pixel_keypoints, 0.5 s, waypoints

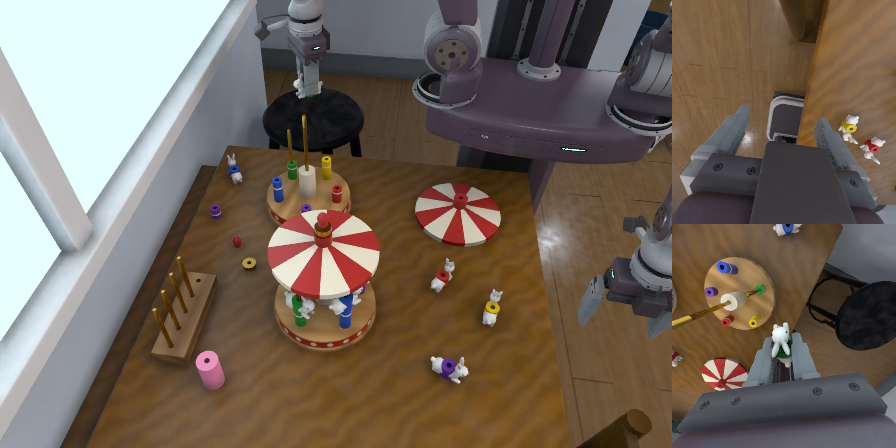R -59 -299 1099, 0 68 73, -42 -66 62, 24. L 451 154 817, 0 68 73, -97 -17 16, 94. Base. Camera 829, 0 -68 -73

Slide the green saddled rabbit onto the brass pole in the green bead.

R470211500474294507471288493 L814574500 B509480547
